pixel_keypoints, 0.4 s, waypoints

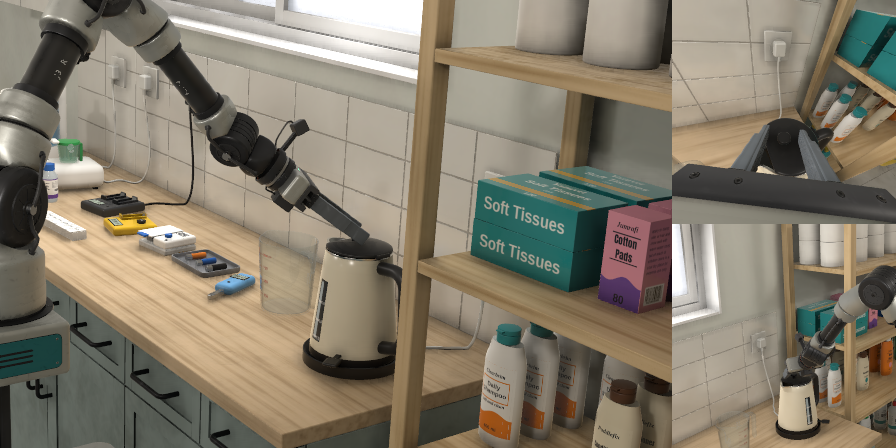R 36 12 1964, 76 57 32, 20 28 -94, 54. Camera 785, 6 -96 -27

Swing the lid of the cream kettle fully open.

R467450500518506487521511513
